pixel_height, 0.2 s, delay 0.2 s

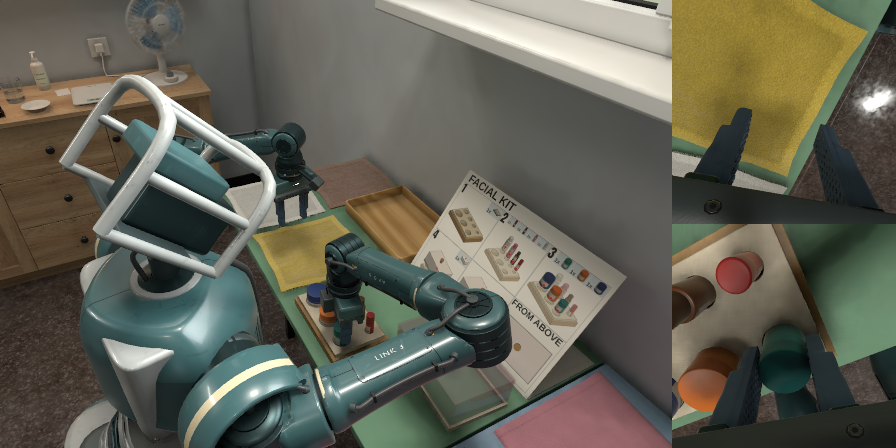R 20 765 675, -1 100 0, 26 0 -97, 34. L -102 674 956, -1 100 1, -82 0 -57, 50. Base. Camera 823, 0 59 81, 100 -1 0

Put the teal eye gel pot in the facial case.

R341332051500500500495 L292216150 B500500500
